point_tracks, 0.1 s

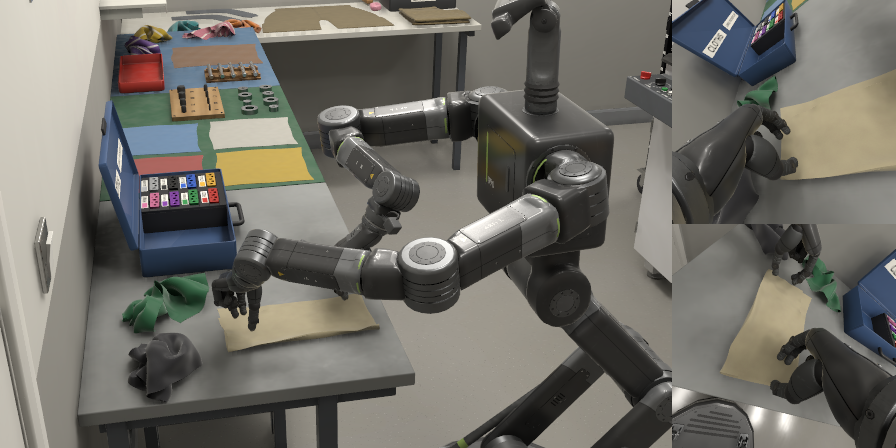R 40 133 1799, 14 90 41, -99 14 2, 33, tips 15 22 124, 24 71 126, 7 71 125, -10 41 66, -21 39 60. L -174 179 1716, 0 88 48, 52 41 -75, 39, tips 15 -21 124, 24 -75 126, 6 -74 125, -10 -40 66, -22 -39 59. Base. Camera 1808, -1 -90 -44
0: (347.2, 235.6, 1.750)
1: (368.1, 287.3, 1.798)
2: (341.9, 290.9, 1.800)
3: (0.015, 0.022, 0.124)
4: (0.024, 0.071, 0.126)
5: (0.007, 0.071, 0.125)
6: (-0.010, 0.041, 0.066)
7: (-0.021, 0.039, 0.060)
10: (241.1, 262.6, 1.658)
11: (251.3, 323.6, 1.694)
12: (237.7, 308.8, 1.738)
13: (0.015, -0.021, 0.124)
14: (0.024, -0.075, 0.126)
15: (0.006, -0.074, 0.125)
16: (-0.010, -0.040, 0.066)
17: (-0.022, -0.039, 0.059)
base: (0.000, 0.000, 0.000)

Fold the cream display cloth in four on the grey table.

0: (340.0, 231.4, 1.754)
1: (359.7, 283.1, 1.803)
2: (333.7, 287.2, 1.800)
3: (0.015, 0.023, 0.124)
4: (0.024, 0.070, 0.126)
5: (0.006, 0.071, 0.125)
6: (-0.010, 0.041, 0.065)
10: (247.9, 262.0, 1.648)
11: (259.5, 321.8, 1.688)
12: (243.8, 308.5, 1.726)
14: (0.024, -0.071, 0.125)
15: (0.006, -0.071, 0.125)
16: (-0.010, -0.041, 0.066)
17: (-0.021, -0.039, 0.059)
